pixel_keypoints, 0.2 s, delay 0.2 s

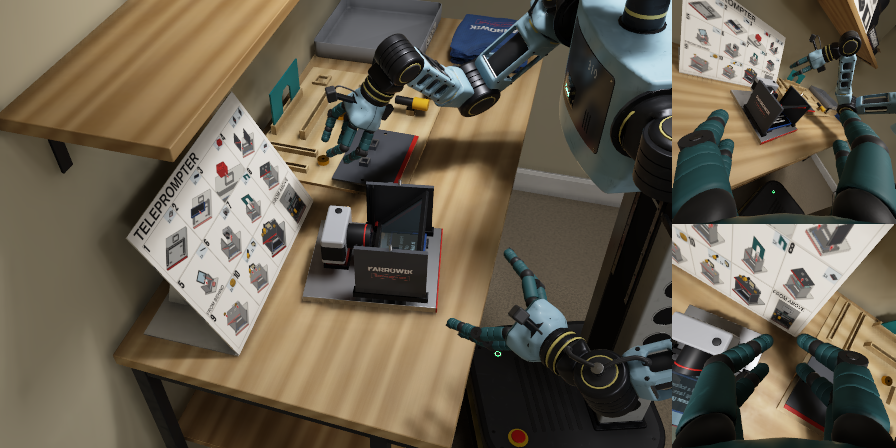R 3 -151 1353, -49 61 63, -23 -78 58, 24, tips 19 -19 131, 19 21 132, -19 21 131, -19 -25 132. L 227 107 1039, -50 -42 76, 63 -77 -1, 112, tips 19 66 131, 19 -66 131, -19 -66 131, -19 66 131. Base. Camera 1024, -5 -72 -69

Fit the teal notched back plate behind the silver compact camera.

R514280541492355546486340537t500506497i500487496m500488496r500514496 L709671500i500500500r500499500 B500500500
